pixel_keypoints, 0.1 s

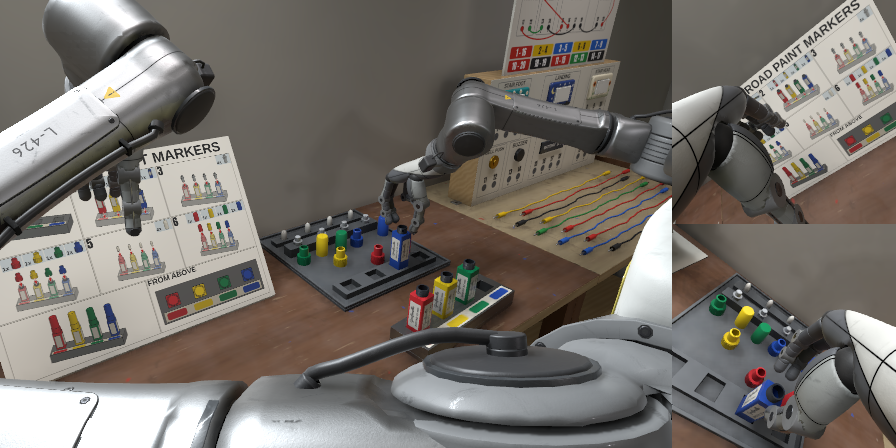R 127 -4 962, -3 90 44, -62 -37 70, 38, tips 14 24 134, 25 78 135, 7 77 135, -11 44 71. L -258 -23 610, -3 90 44, 61 36 -70, 104, tips 9 10 133, 25 -112 135, 7 -113 135, -11 -113 131. Base. Camera 530, 3 -90 -44

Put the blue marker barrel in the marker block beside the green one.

R570421509574516511555501506t500504500i501496500m500497500r500500500 L271322500305498500272446500 B500500500
